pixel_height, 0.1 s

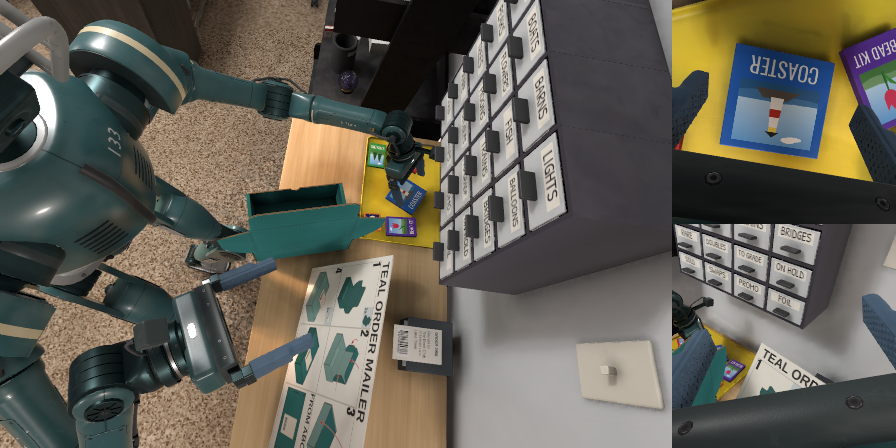R -19 457 65, 90 7 43, 43 -36 -83, 110. L 295 857 439, 40 87 -28, -58 0 -82, 106. Base. Camera 917, 10 93 35, 99 -10 0

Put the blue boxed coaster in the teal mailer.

R283301459 L411193031500497500502 B500500500
